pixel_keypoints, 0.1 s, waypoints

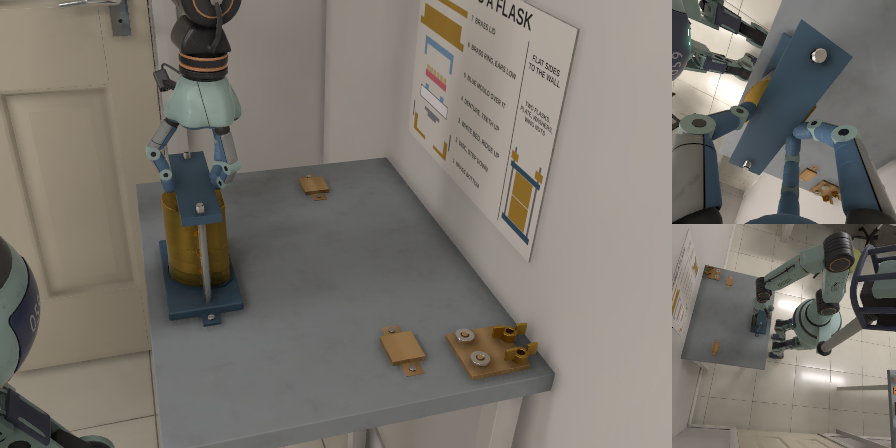R -178 -57 935, -10 86 50, 95 -6 29, 37, tips 0 -43 146, 7 17 140, -7 17 140. Base. Camera 605, 3 -85 -53

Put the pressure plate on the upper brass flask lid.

R370311499352438502383436497t500534488i489480488m511481489 B500500500
